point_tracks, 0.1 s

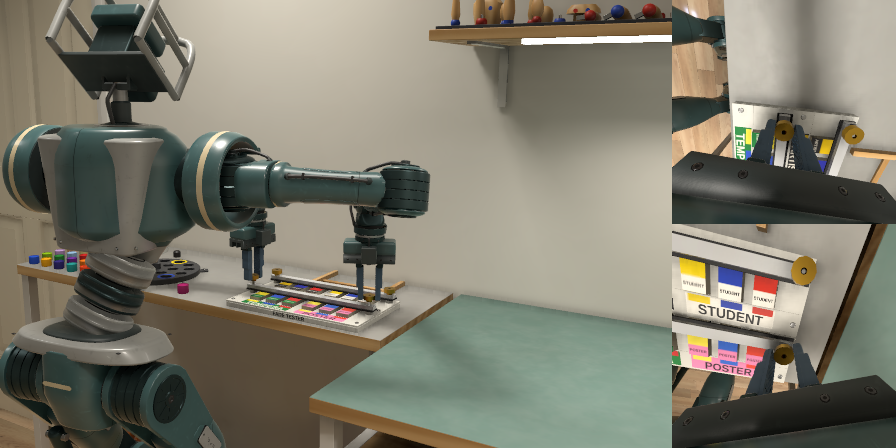R 73 154 1565, 0 98 19, 100 2 -9, 26. L -199 120 1723, -1 98 19, 61 -14 78, 24. Base. Camera 514, 1 -98 -19
0: (369.0, 240.0, 1.542)
1: (357.8, 293.4, 1.567)
2: (378.9, 294.1, 1.562)
10: (251.7, 224.1, 1.700)
11: (258.6, 271.3, 1.740)
12: (245.7, 275.0, 1.706)
base: (0.000, 0.000, 0.000)

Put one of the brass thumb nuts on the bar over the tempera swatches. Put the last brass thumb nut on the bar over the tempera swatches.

0: (369.0, 240.9, 1.542)
1: (363.7, 294.5, 1.566)
2: (372.9, 294.8, 1.564)
10: (251.7, 225.0, 1.701)
11: (255.1, 273.1, 1.731)
12: (249.3, 274.8, 1.716)
